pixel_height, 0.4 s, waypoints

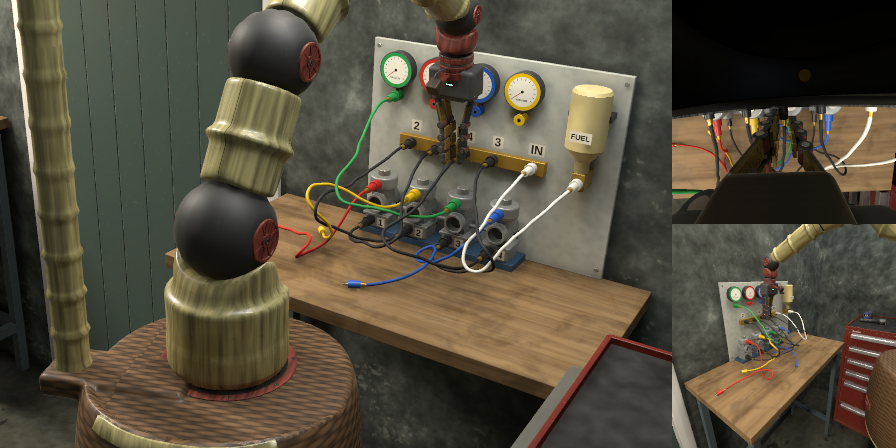R 249 530 1607, 9 99 13, 84 0 -54, 13. Base. Camera 746, 1 39 92, 100 -3 0

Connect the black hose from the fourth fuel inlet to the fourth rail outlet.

R458146222504500498487 B500500500
